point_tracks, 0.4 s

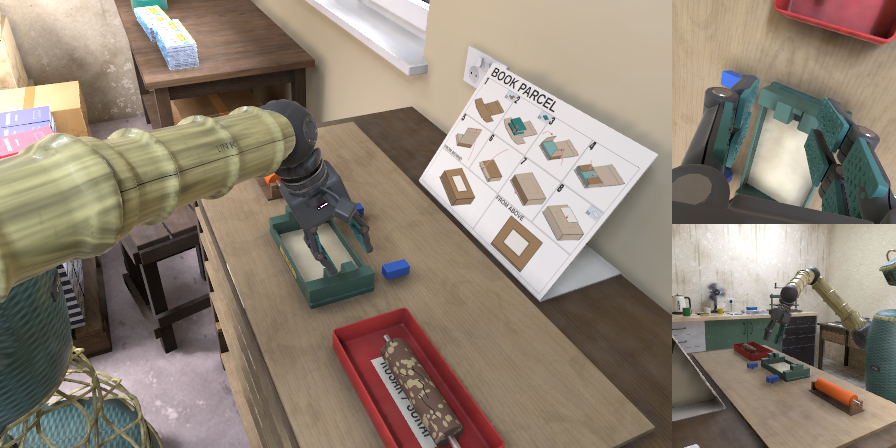R 11 36 844, 34 65 67, -86 51 -6, 52. Camera 675, 1 -80 -60
0: (313.8, 192.9, 0.764)
1: (361.7, 234.1, 0.847)
2: (322.3, 257.8, 0.842)

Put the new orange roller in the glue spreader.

0: (282.6, 161.8, 0.839)
1: (331.0, 200.2, 0.922)
2: (295.5, 222.8, 0.919)
